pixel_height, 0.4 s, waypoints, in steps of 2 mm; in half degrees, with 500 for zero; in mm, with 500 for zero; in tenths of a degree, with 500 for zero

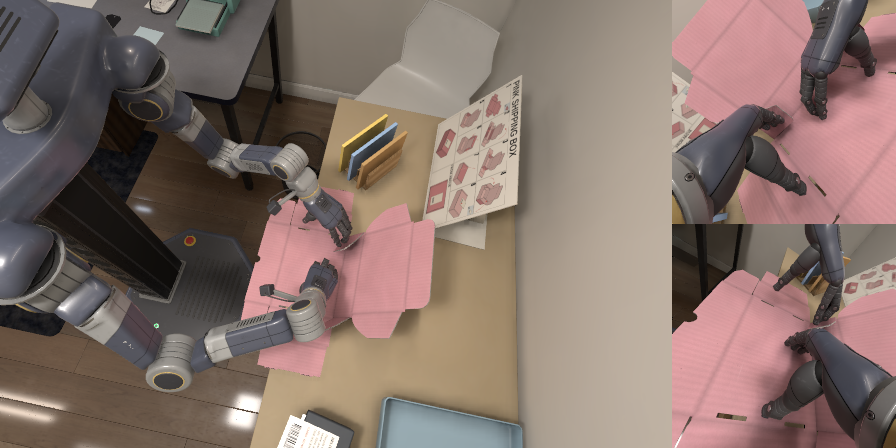R 1 957 263, -11 99 8, 38 -4 93, 96, tips 15 -11 122, 21 106 124, 4 107 125, -13 107 122, -28 104 102. L 31 919 403, 0 100 -3, -84 2 55, 96, tips 15 12 123, 21 -102 125, 4 -106 125, -13 -107 122, -28 -104 102. Base. Camera 1753, 6 91 42, 100 -7 0

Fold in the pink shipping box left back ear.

R309285393498502502492t501504501i500501500m499490503r500500500 L322234414501490496500t501499500i500494498m500501500 B500500500
